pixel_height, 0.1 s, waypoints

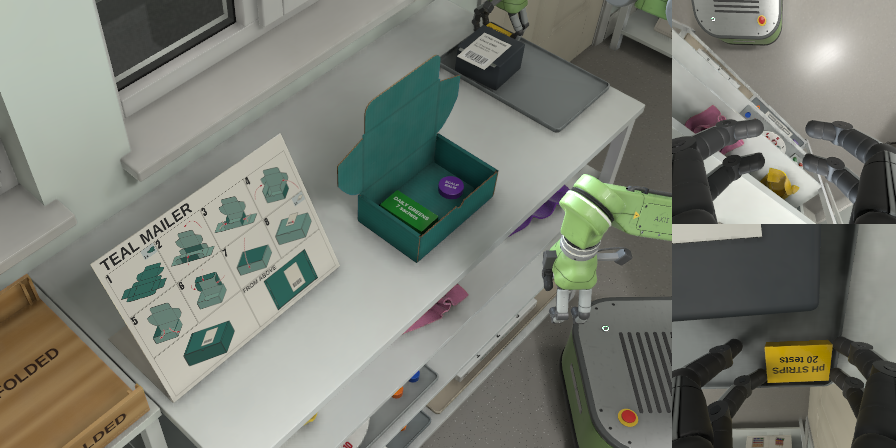R 404 1346 1769, -2 100 2, -73 -2 68, 92, tips 18 -50 147, 18 58 146, -18 57 146, -18 -26 147. L 382 1231 873, 0 100 0, 1 0 -100, 37, tips 18 27 131, 18 -26 131, -18 -26 131, -18 27 131. Base. Camera 1370, 0 76 65, 100 0 0

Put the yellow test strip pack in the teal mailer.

R500035019498500498480t500509500i500486502m500485502r500511497 L559300140500500501499i500499500m500500500r500500500 B500499500
